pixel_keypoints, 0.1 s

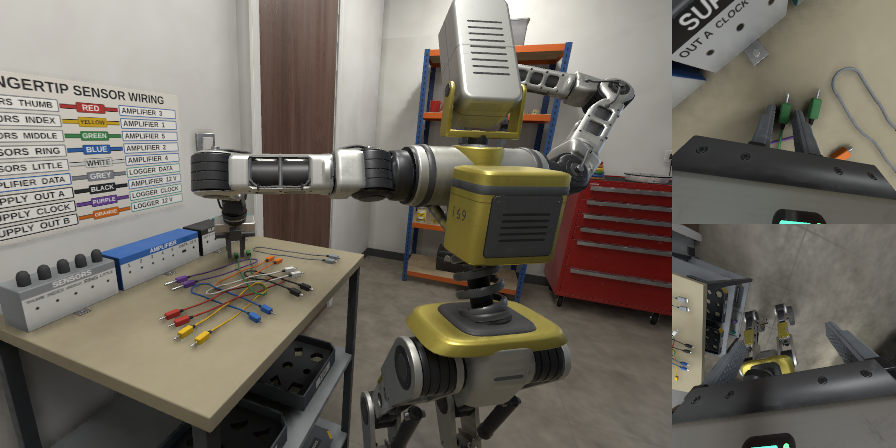R 418 -213 966, -4 96 27, 98 -1 20, 110. L -307 89 1025, -13 84 53, 95 -5 31, 25. Base. Camera 388, 4 -96 -27

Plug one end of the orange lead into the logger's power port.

L399493502 B500500500
